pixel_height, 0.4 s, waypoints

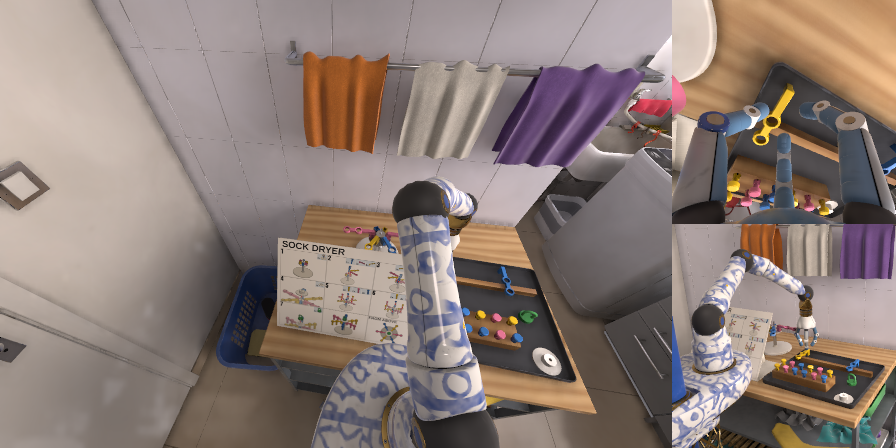R 353 728 499, -1 100 1, 98 1 -21, 41, tips 0 -28 147, 25 14 147, -25 14 147. Base. Camera 797, 0 74 67, 100 0 0

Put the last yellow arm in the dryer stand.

R431261037499499500499t500500500i500500500m500500500
